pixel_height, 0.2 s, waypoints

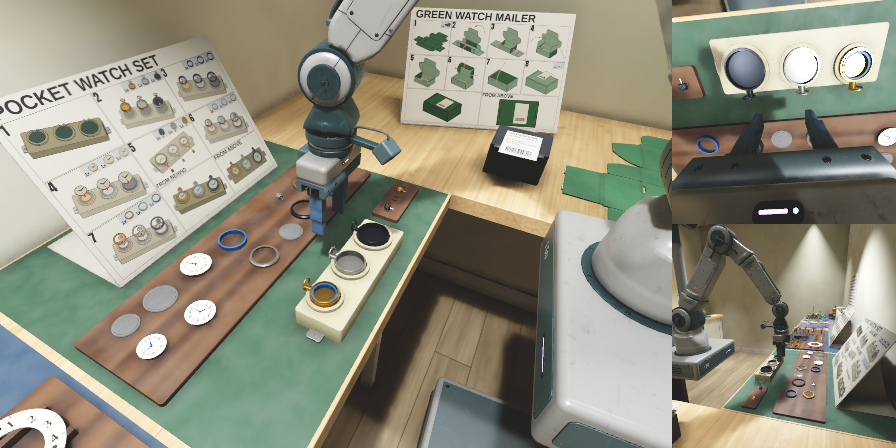R -5 379 477, -1 100 0, -48 -1 -88, 54. Base. Camera 468, 1 64 77, 100 -2 0

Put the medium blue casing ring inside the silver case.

R329195088500500500500 B500500500
